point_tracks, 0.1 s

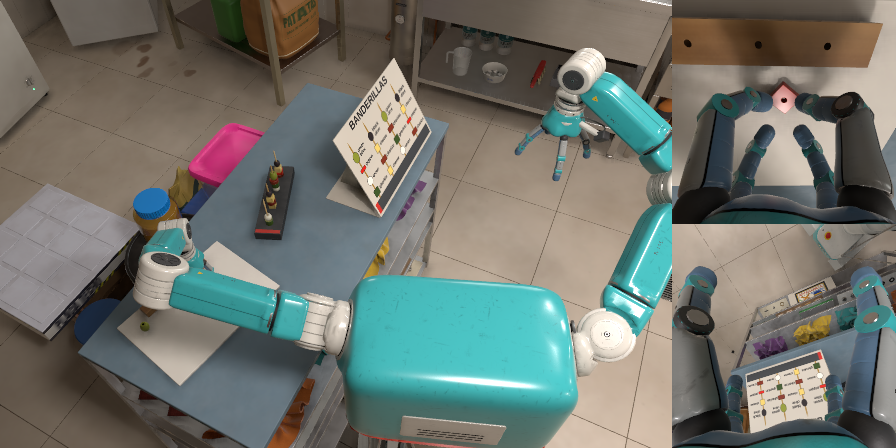R 480 -159 1220, 5 62 78, -99 -6 11, 126, tips 0 -73 123, 72 0 123, 0 72 123, -72 0 123. L -383 154 1523, 6 61 79, -12 -78 62, 29, tips 0 22 122, 22 0 122, 0 -21 122, -21 0 123. Base. Camera 1313, -5 -62 -78
0: (566.8, 108.8, 1.126)
1: (585.8, 152.9, 1.212)
2: (517.6, 149.7, 1.228)
3: (0.000, -0.073, 0.123)
4: (0.072, 0.000, 0.123)
5: (0.000, 0.072, 0.123)
6: (-0.072, 0.000, 0.123)
10: (184.4, 253.8, 1.428)
11: (196.7, 271.2, 1.538)
12: (196.1, 286.1, 1.507)
13: (0.000, 0.022, 0.122)
14: (0.022, 0.000, 0.122)
15: (0.000, -0.021, 0.122)
16: (-0.021, 0.000, 0.123)
base: (0.000, 0.000, 0.000)

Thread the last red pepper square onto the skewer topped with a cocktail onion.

0: (566.4, 108.7, 1.127)
1: (585.6, 152.8, 1.212)
2: (517.3, 149.6, 1.228)
10: (185.7, 257.7, 1.446)
11: (197.8, 275.7, 1.553)
12: (197.3, 288.3, 1.527)
13: (0.000, 0.017, 0.121)
14: (0.016, 0.000, 0.120)
15: (0.000, -0.015, 0.120)
16: (-0.014, 0.000, 0.121)
